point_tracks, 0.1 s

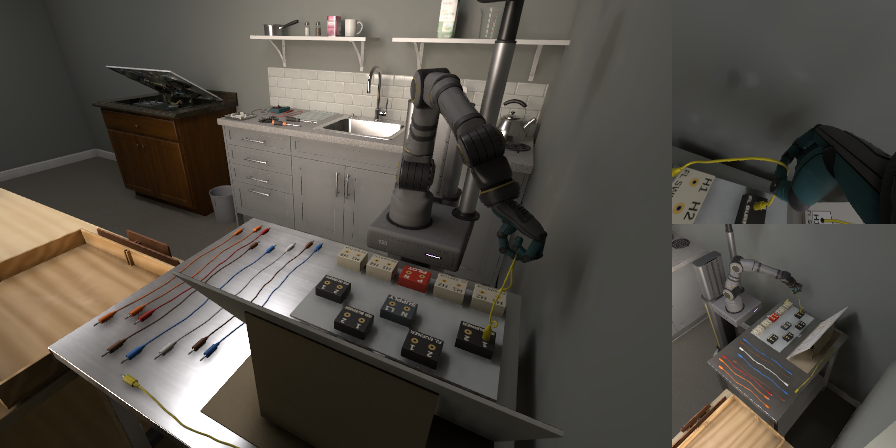R 324 67 602, -2 87 49, 64 38 -67, 0, tips 14 34 91, 17 41 91, 5 38 53. Base. Camera 621, 1 -87 -49
0: (534.4, 199.9, 0.544)
1: (508.6, 257.6, 0.609)
2: (519.6, 262.7, 0.596)
3: (0.014, 0.034, 0.091)
4: (0.017, 0.041, 0.091)
5: (0.005, 0.038, 0.053)
base: (0.000, 0.000, 0.000)

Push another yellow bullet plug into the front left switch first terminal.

0: (527.2, 188.0, 0.539)
1: (501.9, 247.2, 0.605)
2: (513.2, 252.0, 0.592)
3: (0.016, 0.043, 0.085)
4: (0.018, 0.032, 0.085)
